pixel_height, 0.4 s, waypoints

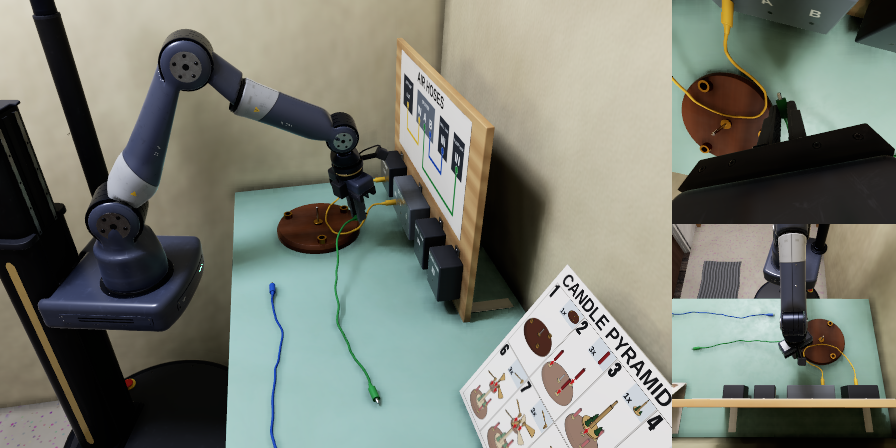R 26 666 1084, 15 98 12, 61 0 -79, 12. Base. Camera 776, -2 54 84, 100 4 0

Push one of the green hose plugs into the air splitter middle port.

R372207093501547500488 B500500500
